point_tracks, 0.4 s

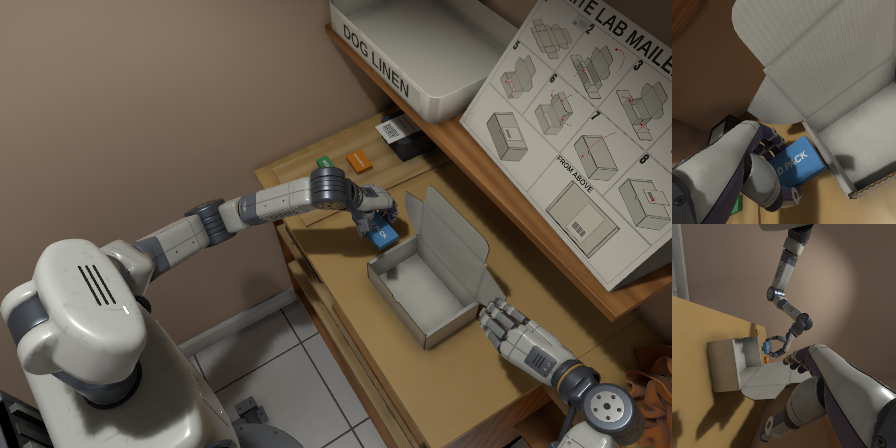R 313 192 923, 13 -21 97, -90 -44 2, 94, tips 15 -8 124, 21 101 126, 4 101 125, -13 102 122, -28 101 104. L 96 5 1204, 7 58 81, -85 47 -26, 51, tips 15 -10 124, 21 -76 126, 4 -77 125, -13 -76 121, -27 -90 109. Base. Camera 1894, -8 -58 -81
0: (527.2, 363.4, 0.807)
1: (540.6, 345.6, 0.922)
2: (482.7, 316.9, 0.924)
3: (0.015, -0.008, 0.124)
4: (0.021, 0.101, 0.126)
5: (0.004, 0.101, 0.125)
6: (-0.013, 0.102, 0.122)
7: (-0.028, 0.101, 0.104)
10: (375.8, 192.4, 1.107)
11: (363.4, 232.3, 1.195)
12: (388.9, 217.9, 1.213)
13: (0.015, -0.010, 0.124)
14: (0.021, -0.076, 0.126)
15: (0.004, -0.077, 0.125)
16: (-0.013, -0.076, 0.121)
17: (-0.027, -0.090, 0.109)
base: (0.000, 0.000, 0.000)

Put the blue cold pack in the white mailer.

0: (527.1, 363.5, 0.806)
1: (540.5, 345.6, 0.922)
2: (482.7, 317.0, 0.924)
3: (0.015, -0.007, 0.125)
5: (0.004, 0.102, 0.125)
10: (405.7, 226.0, 1.053)
11: (393.3, 263.6, 1.142)
12: (414.2, 251.2, 1.157)
13: (0.014, -0.023, 0.123)
14: (0.020, -0.068, 0.125)
15: (0.004, -0.073, 0.124)
16: (-0.013, -0.075, 0.122)
